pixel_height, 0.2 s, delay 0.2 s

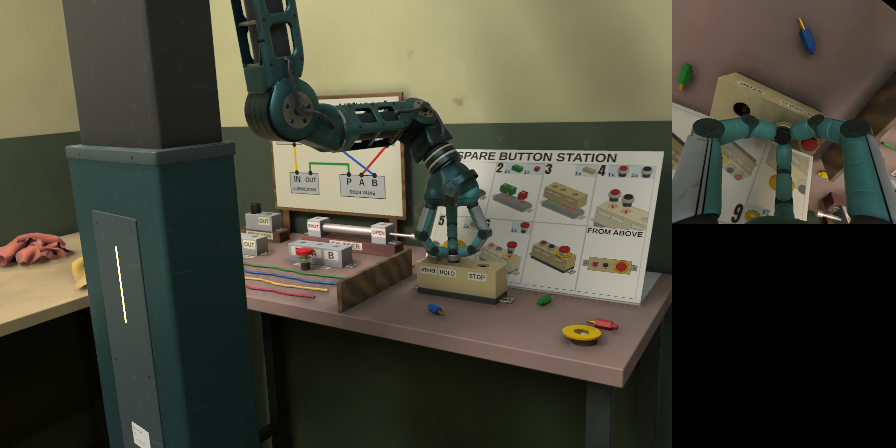R 186 298 1075, 1 100 -1, -77 1 64, 19, tips 0 -19 137, 15 8 136, -16 9 137. Base. Camera 366, -1 21 98, 100 6 0

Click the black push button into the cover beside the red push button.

R452259060500500500485t500516488i482488484m519486483 B500500500
